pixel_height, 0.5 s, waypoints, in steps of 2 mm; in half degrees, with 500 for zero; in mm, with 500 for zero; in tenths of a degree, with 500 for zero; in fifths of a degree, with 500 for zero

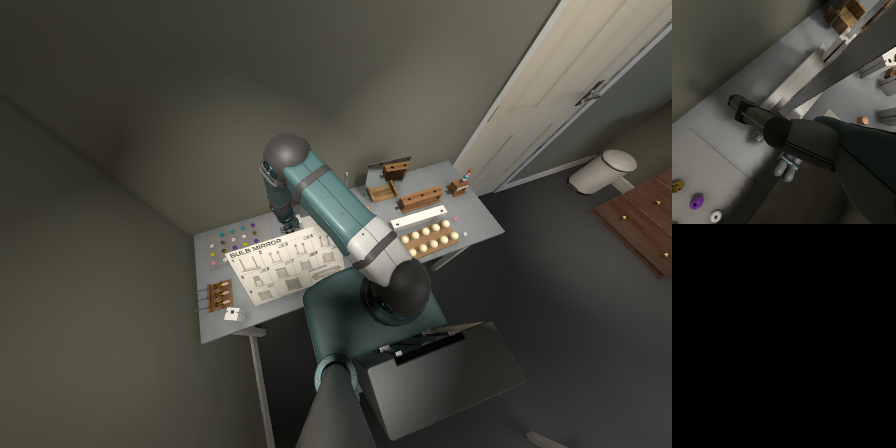R -239 904 446, -58 79 -18, 74 61 27, 0, tips 108 34 69, 20 37 112, 5 40 110. Base. Head -18 62. Camera 1028, 0 88 47, 100 0 0

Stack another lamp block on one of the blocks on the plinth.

R288232070499460498501t500504501i500499500m500500500 B500500500
